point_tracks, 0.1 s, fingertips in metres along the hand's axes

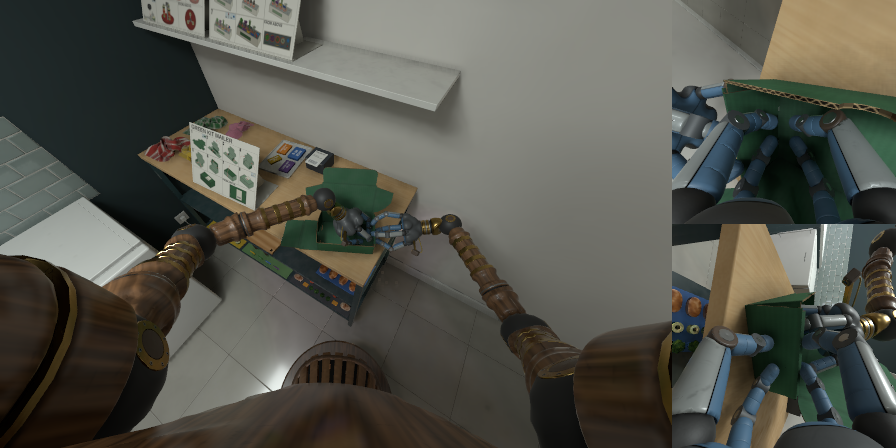R 171 37 946, -95 12 29, -17 -98 -14, 56, tips 0 -34 176, 41 7 179, 6 42 179, -26 2 173. L 121 53 974, 58 49 65, -62 79 -5, 30, tips 0 24 178, 25 -1 179, 2 -26 179, -25 0 179. Base. Head 5 55. Camera 858, 0 -57 -82
0: (405.1, 228.5, 0.911)
1: (376.8, 240.5, 0.951)
2: (374.3, 223.0, 0.941)
3 thumb: (0.000, -0.034, 0.176)
4 index: (0.041, 0.007, 0.179)
5 middle: (0.006, 0.042, 0.179)
6 ring: (-0.026, 0.002, 0.173)
10: (348.0, 221.3, 0.896)
11: (359.3, 239.6, 0.973)
12: (366.3, 230.6, 0.975)
13 thumb: (0.000, 0.024, 0.178)
14 index: (0.025, -0.001, 0.179)
15 middle: (0.002, -0.026, 0.179)
16 ring: (-0.025, 0.000, 0.179)
base: (0.000, 0.000, 0.000)
head: (0.086, 0.959)

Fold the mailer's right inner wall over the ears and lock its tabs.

0: (402.7, 230.4, 0.920)
1: (374.9, 242.2, 0.960)
2: (372.2, 225.1, 0.949)
3 thumb: (0.000, -0.039, 0.179)
4 index: (0.037, 0.000, 0.178)
5 middle: (0.000, 0.036, 0.178)
6 ring: (-0.036, 0.000, 0.178)
10: (349.8, 222.3, 0.897)
11: (358.7, 243.8, 0.972)
12: (370.7, 228.3, 0.976)
13 thumb: (0.000, 0.034, 0.183)
14 index: (0.049, -0.014, 0.185)
15 middle: (0.009, -0.051, 0.186)
16 ring: (-0.028, 0.000, 0.180)
